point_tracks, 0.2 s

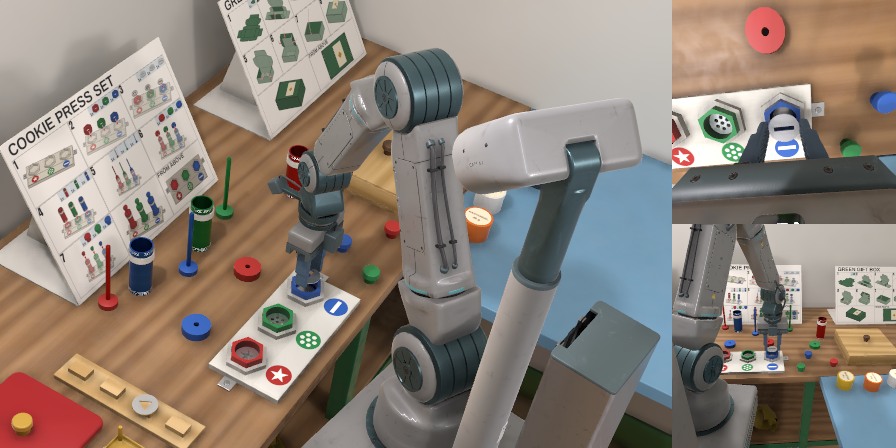R -46 82 1901, -13 75 65, 50 -52 69, 39. Base. Camera 1367, 13 -75 -65
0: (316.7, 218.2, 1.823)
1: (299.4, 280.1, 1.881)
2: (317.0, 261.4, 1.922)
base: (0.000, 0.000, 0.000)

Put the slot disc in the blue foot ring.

0: (315.7, 220.6, 1.826)
1: (299.8, 280.8, 1.887)
2: (314.9, 265.1, 1.921)
